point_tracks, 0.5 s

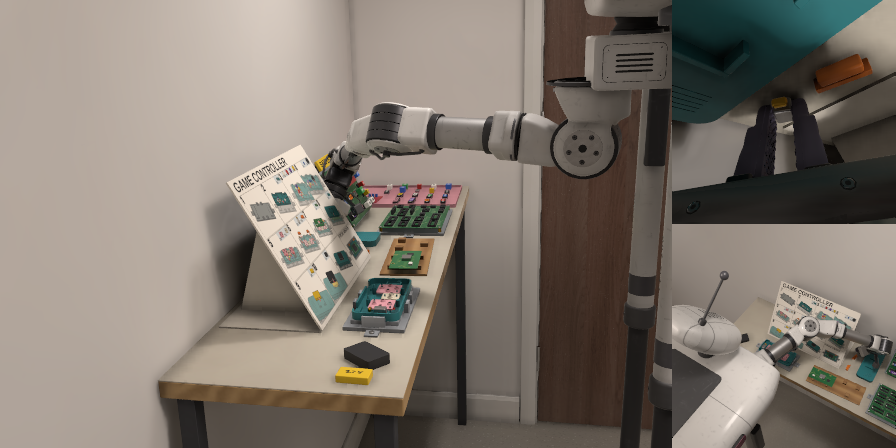R -60 51 1672, -37 91 -17, 68 15 -72, 15. Base. Camera 483, -6 -97 -25
0: (328.6, 198.7, 1.692)
1: (304.9, 243.1, 1.684)
2: (314.6, 245.6, 1.659)
base: (0.000, 0.000, 0.000)

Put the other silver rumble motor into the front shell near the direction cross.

0: (348.0, 182.8, 1.695)
1: (325.7, 227.4, 1.684)
2: (335.5, 229.4, 1.662)
